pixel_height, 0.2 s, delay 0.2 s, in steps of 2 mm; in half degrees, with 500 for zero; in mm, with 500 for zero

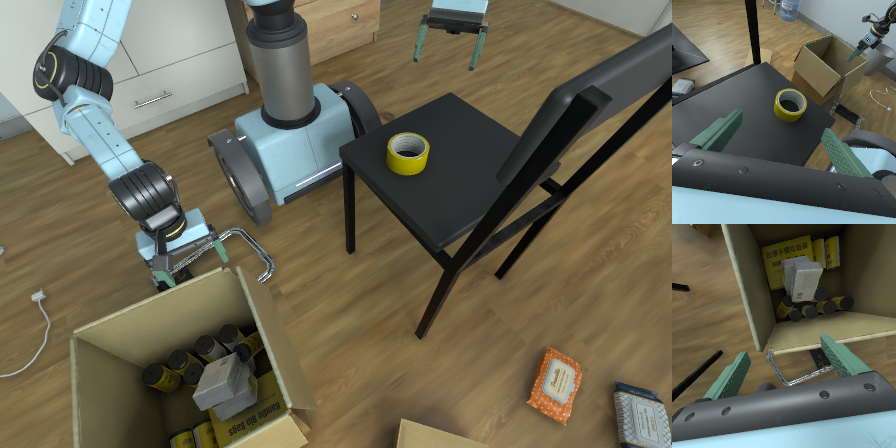R -302 590 325, 4 99 -9, -88 0 -48, 98. L 219 413 731, -28 62 -74, -93 0 36, 110. Camera 1059, -4 81 58, 100 5 0

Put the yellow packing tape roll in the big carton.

R210231273489486492512 L443058323
